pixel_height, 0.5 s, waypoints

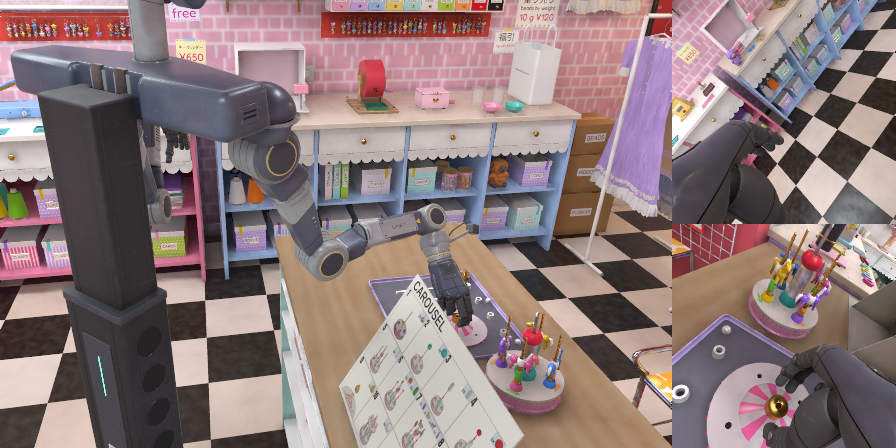R 314 808 1164, 17 99 4, 24 0 -97, 42, tips 15 19 124, 23 75 126, 6 75 126, -10 40 66, -21 39 60. L -436 570 1587, 0 100 -1, -16 -1 -99, 96, tips 15 12 123, 21 -106 124, 4 -106 125, -13 -107 122, -28 -104 102. Base. Camera 858, 1 44 90, 100 -3 0

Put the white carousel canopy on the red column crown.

R457316043500500500498t500502500i500498500m500498500r500500500l500500500 L176151289 B500500500
